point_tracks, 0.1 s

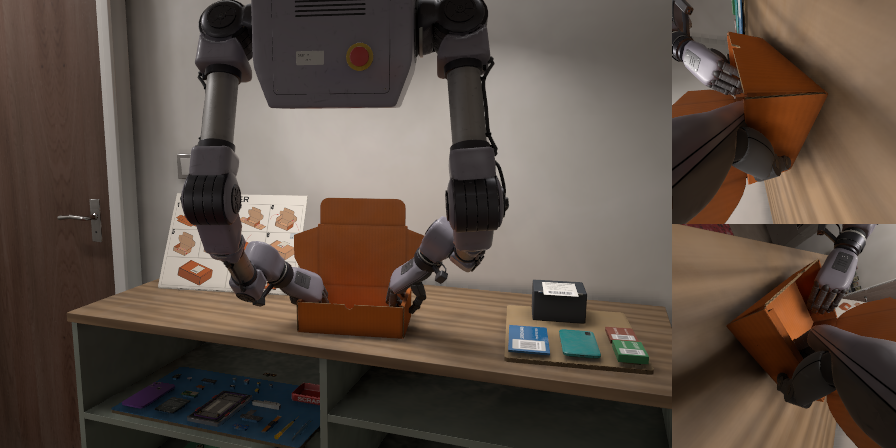R 181 206 1542, 24 81 54, -96 12 25, 10, tips 17 48 117, 23 74 125, 5 73 126, -13 71 122, -32 66 109. L -68 213 1601, 2 55 83, -99 -12 11, 4, tips 10 -41 123, 22 -60 124, 5 -61 125, -12 -60 121, -30 -58 110. Base. Camera 498, -1 -99 -17
0: (401.5, 270.9, 1.477)
1: (417.1, 308.8, 1.538)
2: (404.5, 309.9, 1.546)
3: (0.017, 0.048, 0.117)
4: (0.023, 0.074, 0.125)
5: (0.005, 0.073, 0.126)
6: (-0.013, 0.071, 0.122)
7: (-0.032, 0.066, 0.109)
10: (304.6, 286.4, 1.501)
11: (302.8, 308.4, 1.603)
12: (312.4, 309.7, 1.600)
13: (0.010, -0.041, 0.123)
14: (0.022, -0.060, 0.124)
15: (0.005, -0.061, 0.125)
16: (-0.012, -0.060, 0.121)
17: (-0.030, -0.058, 0.110)
base: (0.000, 0.000, 0.000)

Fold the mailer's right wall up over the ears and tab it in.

0: (403.2, 272.0, 1.477)
1: (418.9, 309.4, 1.538)
2: (410.7, 310.4, 1.544)
3: (0.017, 0.053, 0.115)
4: (0.021, 0.054, 0.121)
5: (0.005, 0.061, 0.123)
6: (-0.013, 0.066, 0.121)
7: (-0.032, 0.065, 0.109)
10: (302.9, 290.1, 1.499)
11: (302.7, 311.5, 1.601)
12: (310.6, 312.6, 1.599)
13: (0.019, -0.067, 0.110)
14: (0.021, -0.049, 0.120)
15: (0.005, -0.053, 0.122)
16: (-0.012, -0.057, 0.120)
17: (-0.030, -0.057, 0.109)
